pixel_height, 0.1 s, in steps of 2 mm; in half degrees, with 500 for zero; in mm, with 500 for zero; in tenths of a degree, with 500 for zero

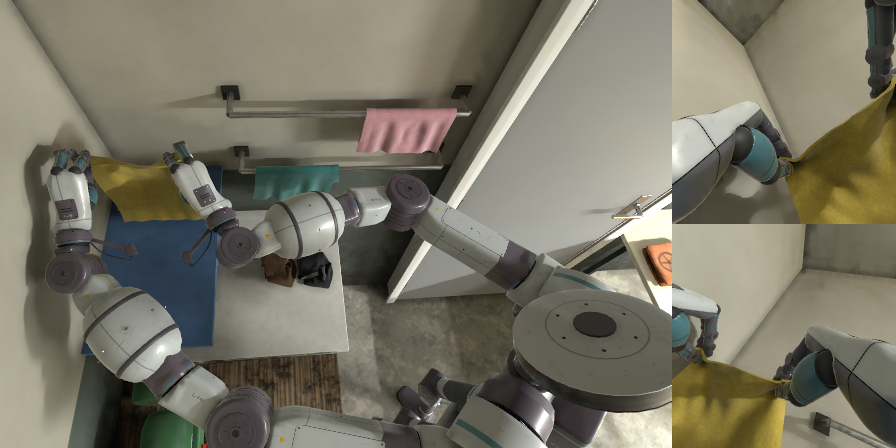R -300 737 564, -53 25 81, -13 -97 21, 0, tips 20 46 154, 33 60 154, 6 62 155. L -492 741 548, -23 26 94, 6 97 -25, 0, tips 20 -44 154, 27 -63 155, 6 -61 153. Base. Camera 2227, 7 87 48, 100 -8 0

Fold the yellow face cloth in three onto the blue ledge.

R174156745t505531487i495483492m501490495 L082158743t504470488i502521491m501507497 B500500500
